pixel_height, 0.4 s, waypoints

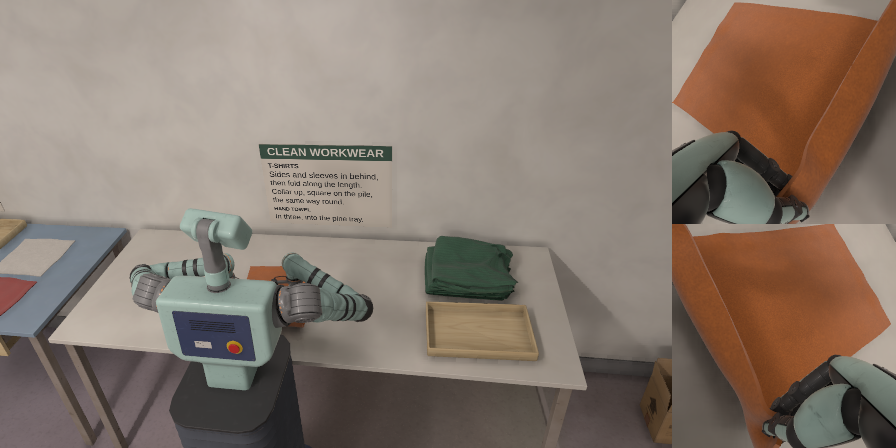R -233 1340 1472, 10 86 -49, -17 50 85, 0, tips 15 37 104, 19 44 106, 4 38 105. L -473 1341 1491, -17 86 -47, -29 -50 -81, 0, tips 13 -31 105, 18 -43 106, 3 -41 106. Base. Camera 1449, -3 55 83, 100 6 0

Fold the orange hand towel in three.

R297305090477510497500t505538473i495470482m501488492 L235305088478491507500t506457471i495529482m501515491 B500500500
